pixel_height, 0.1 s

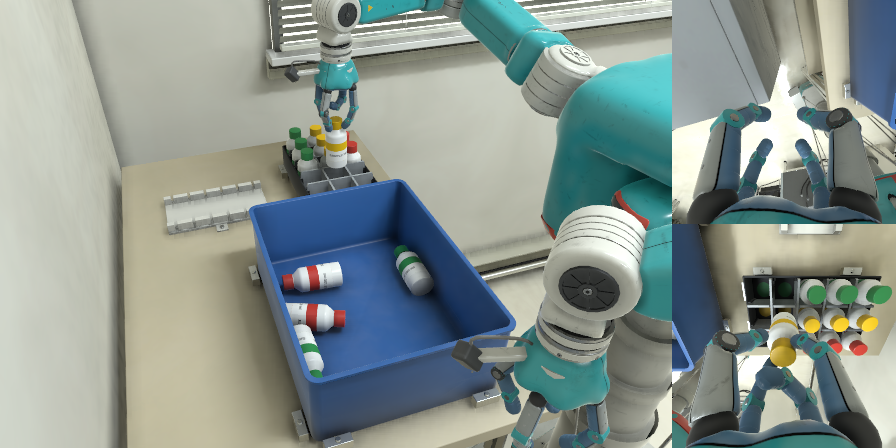R -4 494 1006, 0 100 0, 45 0 89, 1, tips 0 -31 123, 19 0 128, 0 -17 79, -18 0 127. L 202 493 319, 2 100 0, -72 1 69, 43, tips 0 28 123, 28 0 123, 0 -28 123, -28 0 123. Base. Camera 693, -1 60 80, 100 1 0

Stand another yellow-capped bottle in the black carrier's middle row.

R335125186500500500501i492500497m500500500r507500498 L540420200500500500499t500500500i500500500m500500500r500500500 B500500500
